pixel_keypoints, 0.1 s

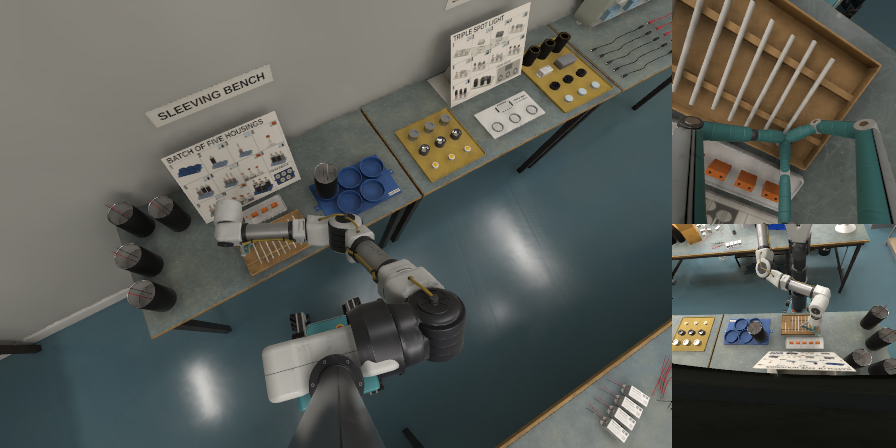R -330 72 1221, 0 36 93, -88 44 -17, 1, tips 0 -6 166, 5 4 167, -5 5 168. Base. Camera 1157, 0 -36 -93

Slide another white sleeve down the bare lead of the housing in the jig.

R408506482417520485415522486t500504499i497496497m503497497 B500500500
